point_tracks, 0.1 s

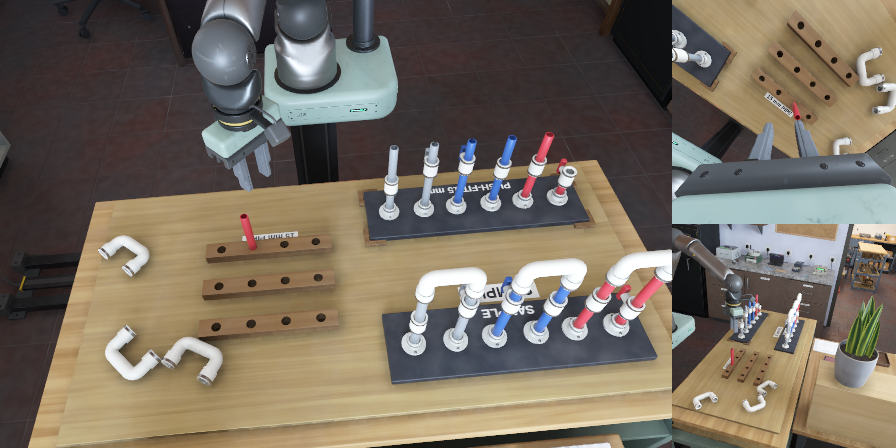R -130 -78 789, 4 60 80, -65 62 -44, 30. Base. Camera 803, -4 -60 -80
0: (239.6, 116.3, 0.694)
1: (265.2, 165.3, 0.800)
2: (242.6, 183.5, 0.778)
base: (0.000, 0.000, 0.000)

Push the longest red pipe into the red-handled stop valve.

0: (228.9, 140.4, 0.724)
1: (254.7, 184.8, 0.831)
2: (232.7, 202.6, 0.809)
